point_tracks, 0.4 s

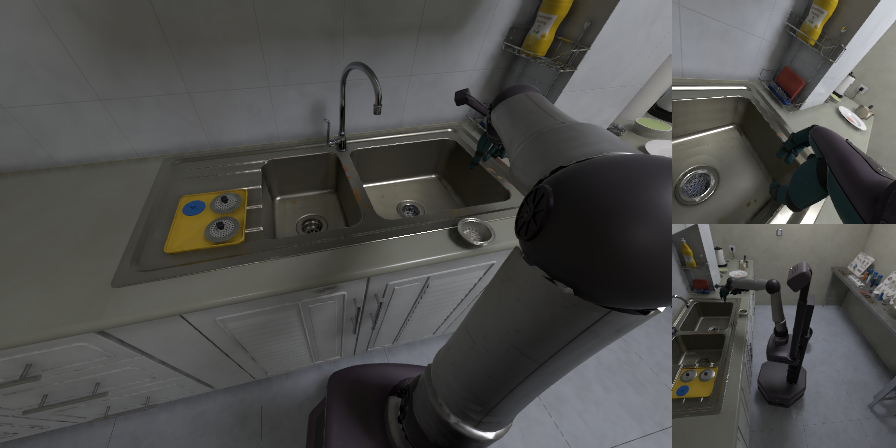R 373 -167 652, -2 51 86, 73 -58 36, 33, tips 15 23 124, 24 71 126, 6 71 125, -10 40 66, -21 39 59. Base. Head 2 48. Camera 1335, 0 -67 -74
0: (506.1, 119.1, 0.548)
1: (472.6, 164.0, 0.642)
2: (483.2, 154.0, 0.661)
3: (0.015, 0.023, 0.124)
4: (0.024, 0.071, 0.126)
5: (0.006, 0.071, 0.125)
6: (-0.010, 0.040, 0.066)
7: (-0.021, 0.039, 0.059)
base: (0.000, 0.000, 0.000)
head: (0.036, 0.839)

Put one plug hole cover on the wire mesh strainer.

0: (450.2, 116.4, 0.555)
1: (426.8, 163.4, 0.643)
2: (433.6, 151.7, 0.668)
